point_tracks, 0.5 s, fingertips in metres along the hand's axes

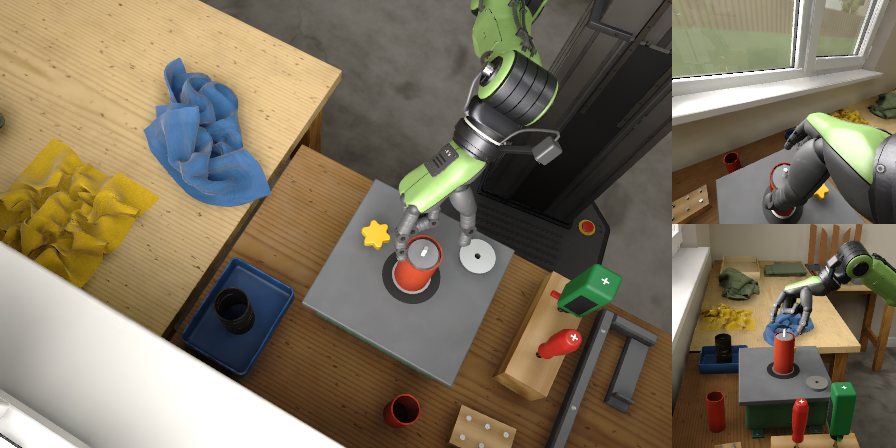R 128 28 770, 9 78 62, -97 22 -13, 48, tips 15 4 124, 15 90 126, 6 44 67, -10 41 59. Base. Camera 1775, 4 -37 -93
0: (434.1, 167.4, 0.696)
1: (456.7, 238.4, 0.775)
2: (408.0, 249.8, 0.766)
3 thumb: (0.015, 0.004, 0.124)
4 index: (0.015, 0.090, 0.126)
5 middle: (0.006, 0.044, 0.067)
6 ring: (-0.010, 0.041, 0.059)
base: (0.000, 0.000, 0.000)

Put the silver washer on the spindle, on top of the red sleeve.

0: (468.8, 179.3, 0.675)
1: (486.3, 228.4, 0.777)
2: (438.4, 253.5, 0.761)
3 thumb: (0.015, -0.001, 0.124)
4 index: (0.015, 0.095, 0.125)
5 middle: (0.006, 0.044, 0.074)
6 ring: (-0.010, 0.040, 0.065)
